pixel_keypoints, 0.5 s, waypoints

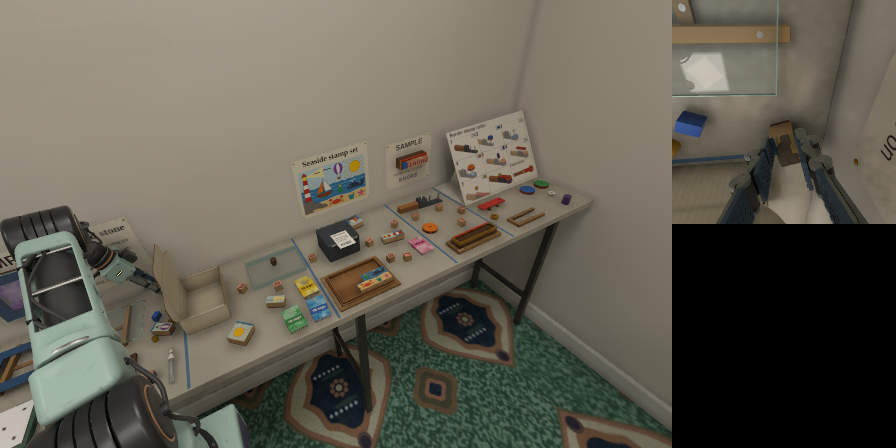R -571 204 992, 41 56 72, -64 -39 66, 27. Base. Camera 1519, -11 -81 -58

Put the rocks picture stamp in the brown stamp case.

R285559480321589484318580478 B500500500
